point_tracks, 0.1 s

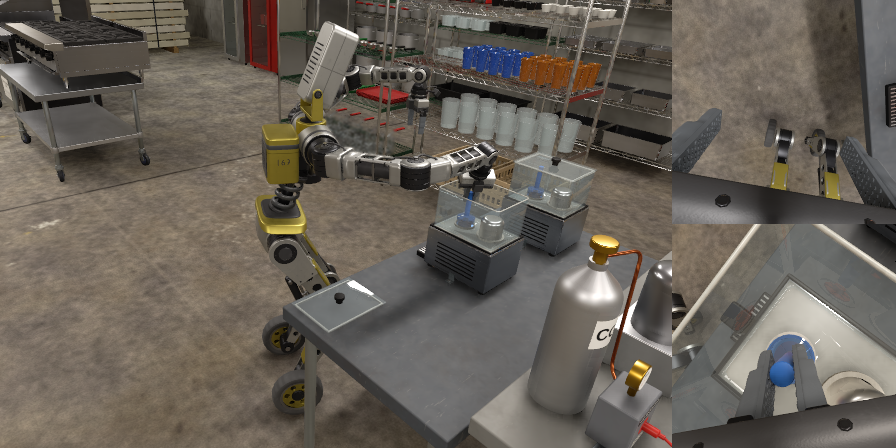R 457 -90 1770, -4 61 79, 100 3 3, 17. L 323 -396 2101, -4 88 47, 23 46 -86, 110. Base. Camera 998, 4 -88 -47
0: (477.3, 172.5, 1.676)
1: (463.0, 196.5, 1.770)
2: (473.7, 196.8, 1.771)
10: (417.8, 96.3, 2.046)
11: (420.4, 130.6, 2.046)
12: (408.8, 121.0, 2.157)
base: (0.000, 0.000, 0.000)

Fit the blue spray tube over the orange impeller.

0: (477.0, 172.7, 1.676)
1: (465.1, 196.8, 1.770)
2: (470.9, 197.0, 1.771)
10: (417.8, 96.3, 2.046)
11: (420.5, 130.7, 2.046)
12: (408.8, 121.1, 2.157)
